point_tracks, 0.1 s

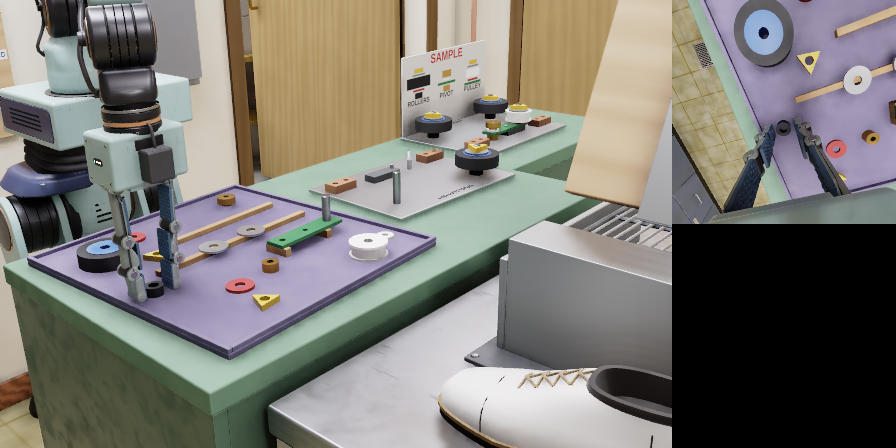R -218 62 932, 4 93 36, 71 -28 65, 34. Base. Camera 417, -4 -93 -36
0: (139.3, 179.0, 0.890)
1: (132.2, 282.6, 0.915)
2: (171.2, 268.1, 0.950)
base: (0.000, 0.000, 0.000)

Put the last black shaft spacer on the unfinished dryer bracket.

0: (139.3, 179.0, 0.890)
1: (138.6, 280.2, 0.920)
2: (165.3, 270.3, 0.944)
